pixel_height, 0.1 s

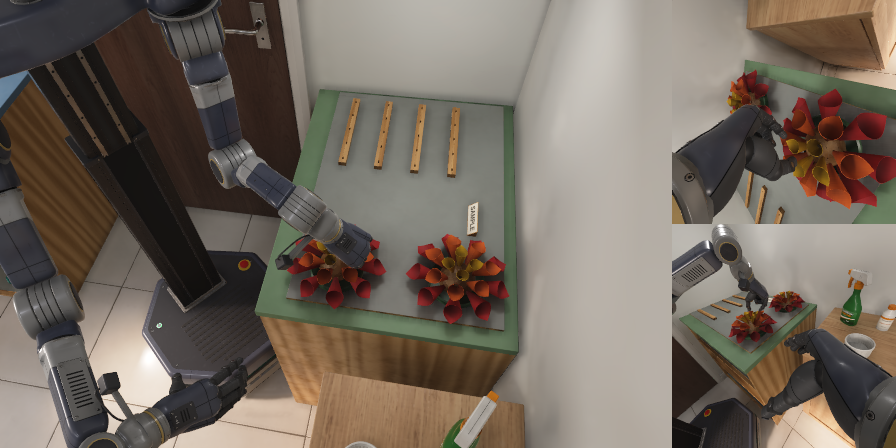R -274 892 289, -4 72 70, 98 -10 16, 96, tips 15 -12 123, 21 106 124, 4 106 125, -13 107 122, -28 104 102. L -18 941 569, -2 84 54, -79 -35 51, 19, tips 15 -23 124, 15 -72 126, 6 -43 73, -10 -41 66, -21 -39 59. Base. Camera 1066, -4 83 56, 100 5 0

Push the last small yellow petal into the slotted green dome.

R207371174 L345249132493496495499t500501500i500501500m500500500r500501500l500500500 B500500500
